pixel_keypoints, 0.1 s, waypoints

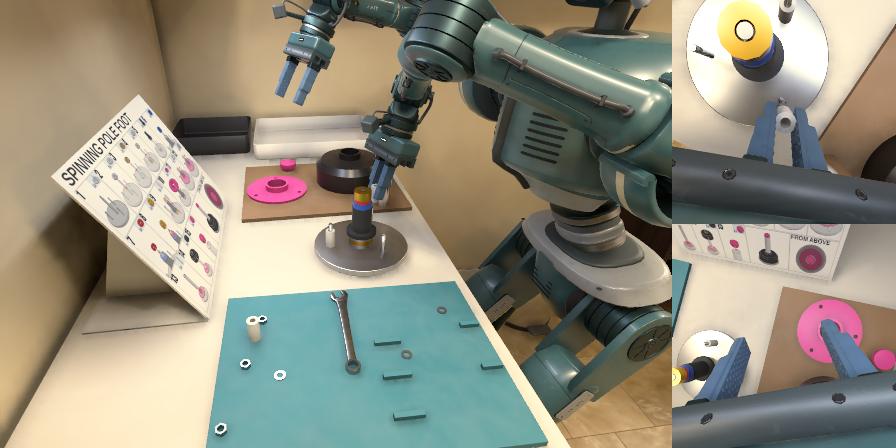R -97 -272 859, -42 88 20, -56 -43 71, 71. L 82 -67 842, -28 89 36, -48 -46 75, 16. Base. Camera 477, 0 -86 -52

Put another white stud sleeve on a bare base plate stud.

R477222499464313499443300499 L557369500535450494540456507 B500500500
